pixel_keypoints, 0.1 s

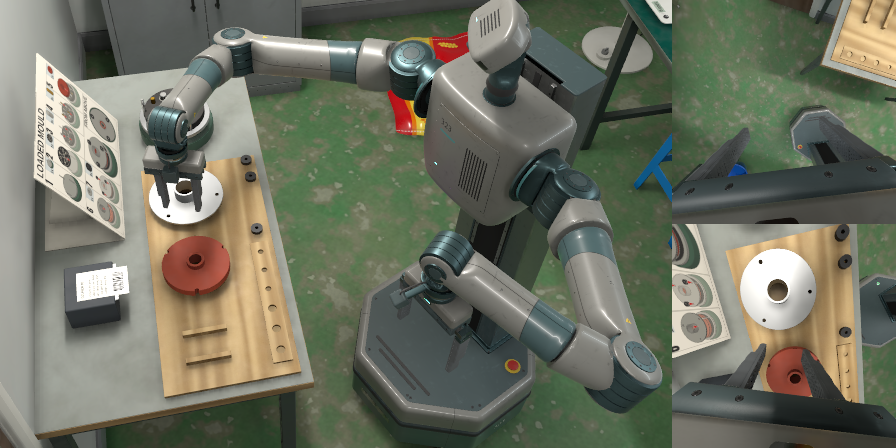R -361 -49 1885, -3 61 79, 99 12 -5, 65. L 172 214 1508, -3 62 79, -60 -64 48, 128. Base. Camera 1608, 3 -61 -79

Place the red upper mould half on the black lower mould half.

R347458483335506482372509485 L598617500 B500500500
